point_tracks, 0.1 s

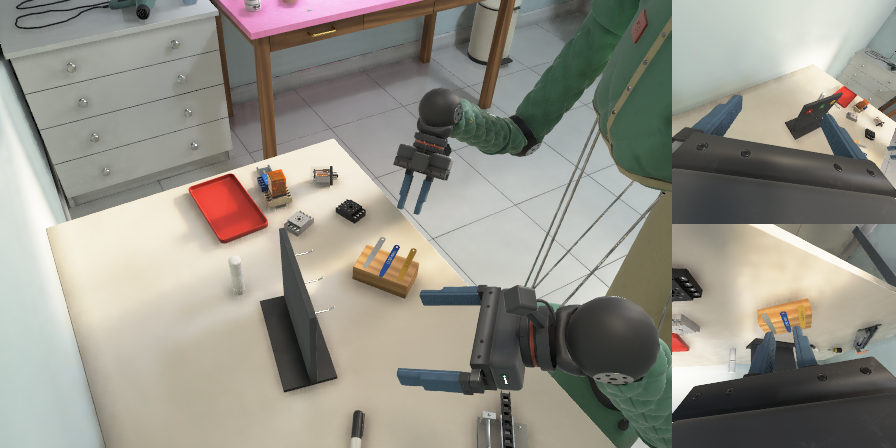R 156 -38 1222, -28 95 16, 90 32 -30, 26. L 102 134 697, -88 7 47, 32 -66 69, 110. Camera 939, 2 -72 -70
0: (426.2, 150.1, 1.203)
1: (398.8, 201.8, 1.229)
2: (419.0, 208.4, 1.215)
10: (522.7, 336.5, 0.641)
11: (430.6, 294.1, 0.742)
12: (407.2, 379.5, 0.653)

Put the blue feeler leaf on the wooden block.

0: (427.0, 145.3, 1.202)
1: (399.5, 197.2, 1.228)
2: (419.8, 203.8, 1.214)
10: (522.3, 336.1, 0.641)
11: (430.3, 293.8, 0.742)
12: (406.9, 379.2, 0.653)
